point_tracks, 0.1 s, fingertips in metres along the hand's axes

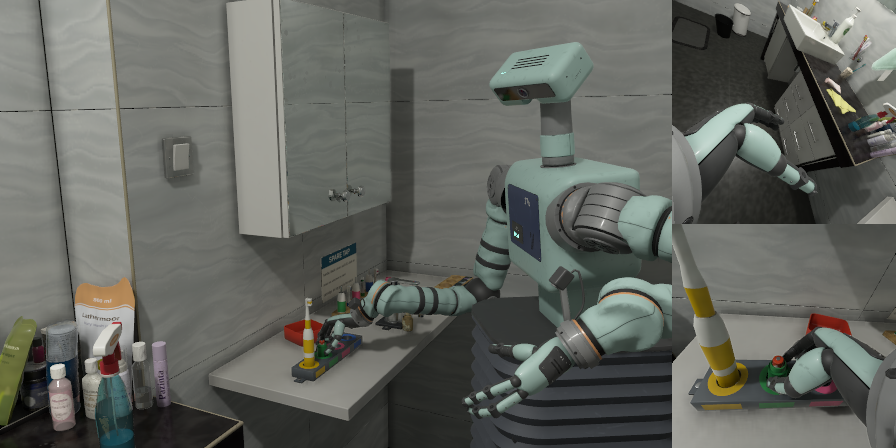R -32 310 1528, -48 85 -21, -59 -14 79, 11, tips 12 22 104, 13 55 105, 6 38 53. L 200 205 830, -65 25 72, 48 -60 64, 81, tips 13 10 103, 18 -89 104, 3 -89 105. Base. Camera 1401, -3 -98 -19
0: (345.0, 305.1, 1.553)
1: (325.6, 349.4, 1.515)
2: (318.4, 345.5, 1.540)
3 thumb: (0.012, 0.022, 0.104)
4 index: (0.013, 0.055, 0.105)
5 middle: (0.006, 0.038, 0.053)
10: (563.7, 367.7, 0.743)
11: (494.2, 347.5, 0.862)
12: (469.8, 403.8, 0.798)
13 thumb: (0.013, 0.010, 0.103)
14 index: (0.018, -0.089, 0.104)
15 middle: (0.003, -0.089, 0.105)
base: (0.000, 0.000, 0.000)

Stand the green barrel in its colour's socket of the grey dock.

0: (345.2, 305.9, 1.553)
1: (326.1, 350.2, 1.515)
2: (318.5, 346.2, 1.541)
3 thumb: (0.012, 0.021, 0.104)
4 index: (0.012, 0.056, 0.105)
10: (563.8, 367.8, 0.743)
11: (494.3, 347.5, 0.862)
12: (469.9, 403.9, 0.797)
